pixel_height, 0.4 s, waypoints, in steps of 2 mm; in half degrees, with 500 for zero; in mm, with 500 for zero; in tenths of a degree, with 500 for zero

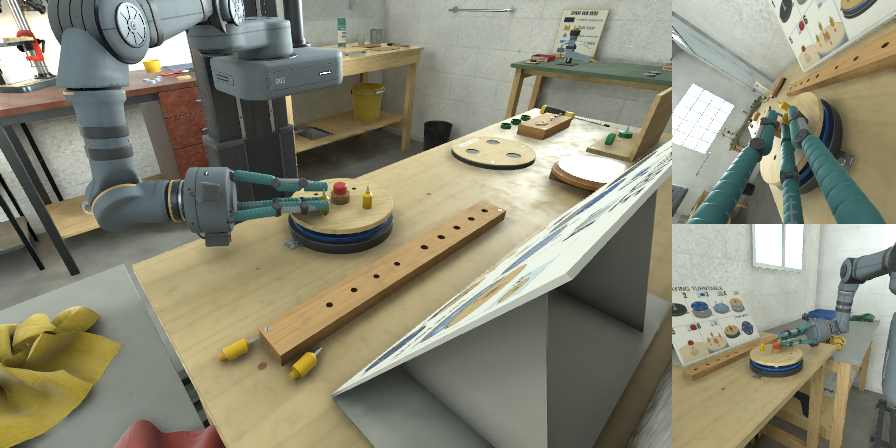R -34 276 511, 98 9 16, 14 21 -97, 20. Base. Camera 1213, -1 54 84, 100 3 0

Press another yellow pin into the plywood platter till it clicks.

R319200465500500501491 B500500500
